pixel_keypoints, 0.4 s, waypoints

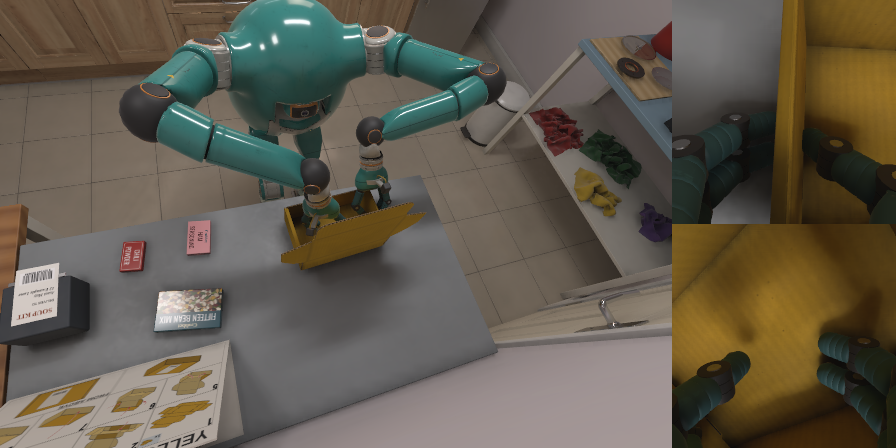R -25 10 846, 10 46 88, -97 -17 19, 45, tips 0 -32 146, 12 31 147, -12 30 147. L 100 -27 880, 7 82 57, -93 26 -26, 12, tips 0 18 144, 12 -10 144, -12 -10 144. Base. Camera 798, 15 -40 -90

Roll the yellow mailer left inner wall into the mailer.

R485466485501504487481499486t500500500i500499500m500500500 L534428502531486503537484500t500481491i500512495m500513495 B500500500
